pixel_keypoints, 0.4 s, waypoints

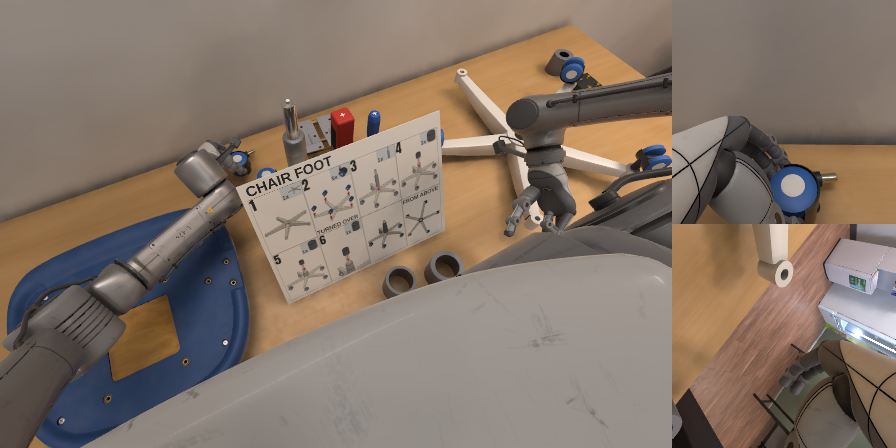R 367 34 632, -49 87 -7, 83 49 27, 80, tips 11 3 134, 26 99 135, 7 99 135, -11 44 71. L -269 -164 876, 35 9 93, 73 60 -33, 42, tips 13 -19 134, 26 -81 135, 7 -74 135, -11 -43 71. Base. Camera 731, 0 -47 -88

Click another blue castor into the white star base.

R714445500668505499705543501t500500500i500500500m500501500r500500499 L367388500404413505395402495t505457485i497528492m499517493r500500495 B500500500
